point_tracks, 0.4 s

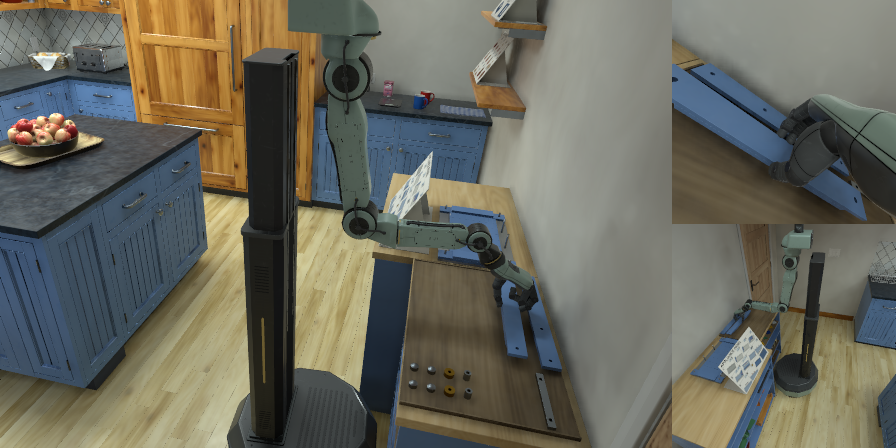R 540 244 1414, 3 89 46, 97 8 -22, 44, tips 19 23 149, 31 86 150, 8 86 150, -13 50 70. Base. Camera 912, 6 -88 -48
0: (516.1, 269.4, 1.359)
1: (499.5, 301.1, 1.421)
2: (521.4, 303.5, 1.407)
3: (0.019, 0.023, 0.149)
4: (0.031, 0.086, 0.150)
5: (0.008, 0.086, 0.150)
6: (-0.013, 0.050, 0.070)
base: (0.000, 0.000, 0.000)

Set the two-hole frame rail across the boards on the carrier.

0: (502.4, 257.9, 1.383)
1: (488.9, 288.9, 1.447)
2: (505.1, 293.1, 1.425)
3: (0.023, 0.058, 0.139)
4: (0.029, 0.067, 0.145)
5: (0.007, 0.071, 0.145)
6: (-0.013, 0.051, 0.067)
